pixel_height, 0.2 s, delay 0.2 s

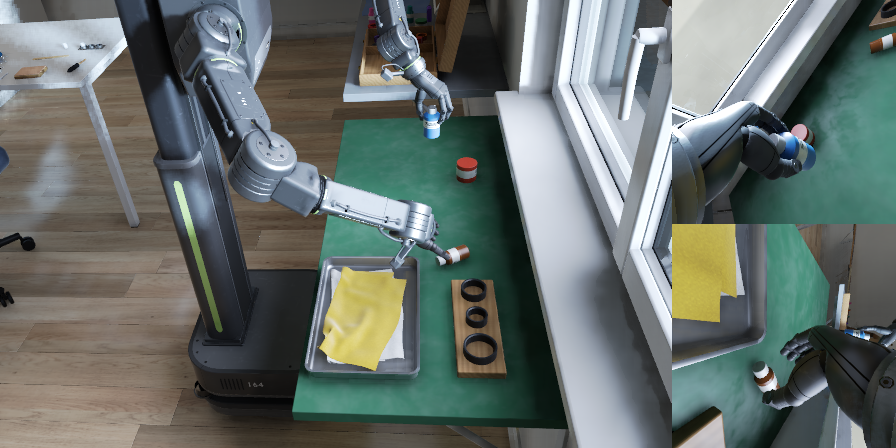R 139 849 1007, 61 78 13, -37 14 92, 55, tips 12 5 105, 18 73 106, 3 73 105, -11 73 102, -23 75 92. L 173 734 1367, 0 100 0, -89 0 45, 33, tips 12 -15 104, 17 -60 106, 3 -61 105, -10 -54 102, -23 -56 92. Base. Camera 901, -5 61 79, 100 9 0

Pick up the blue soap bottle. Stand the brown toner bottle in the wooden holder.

R442253031500500500495t501506500i500499500m500497500r500497500l500496500 L431117167500500500486t501482496i499512497m500508498r500500500l500500500 B500500500
